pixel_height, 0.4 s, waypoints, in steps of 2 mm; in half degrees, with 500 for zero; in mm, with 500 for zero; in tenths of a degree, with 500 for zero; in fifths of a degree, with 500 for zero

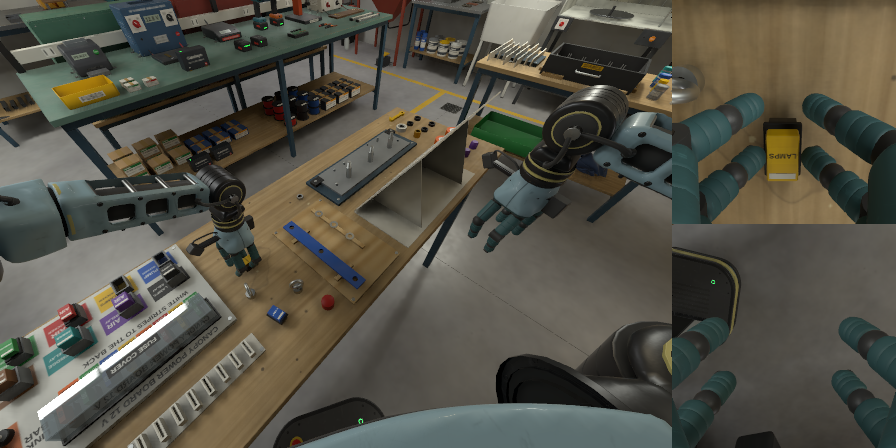R 305 381 299, 0 100 0, 87 0 50, 62, tips 19 -39 131, 19 39 131, -19 39 131, -19 -39 131. L -230 531 320, -9 99 -10, -73 0 69, 21, tips 19 18 132, 19 -19 131, -19 -19 131, -19 19 131. Base. Head -16 50. Camera 1449, 0 77 64, 100 0 0

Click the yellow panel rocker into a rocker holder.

R495230534500500500501t500500500i500500500m500500499r500500499 L239260461500500500479t500479490i500531484m500532483r500467483
